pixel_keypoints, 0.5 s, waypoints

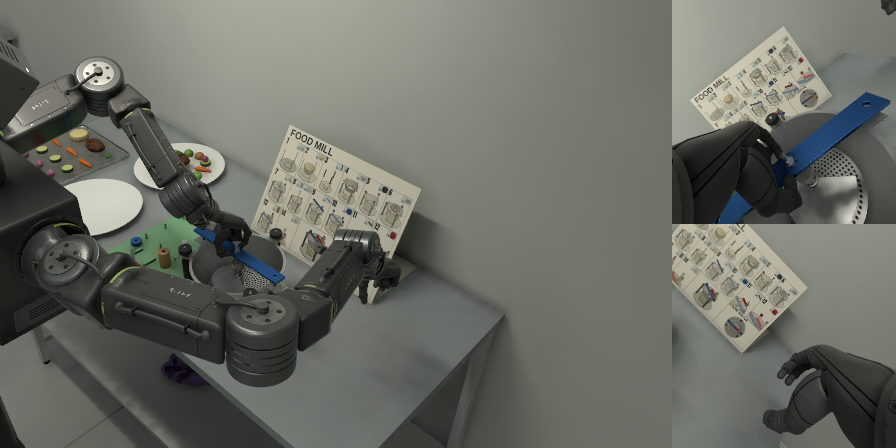R 71 133 1239, -6 79 61, 59 -46 66, 40, tips 13 13 104, 20 65 105, 5 66 105, -8 34 55, -18 33 50. L -219 61 1363, 2 86 52, -66 40 -64, 13, tips 14 -21 92, 14 -57 92, 5 -38 53, -9 -36 47, -18 -35 43. Base. Camera 1063, 5 -80 -60

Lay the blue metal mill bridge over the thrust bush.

R541529500526612498544586502t500500500i500500500m500500500r500500500l500500500 L392476506396551509402545502t501479487i504521488m500500501r500500500l500500500 B500500500
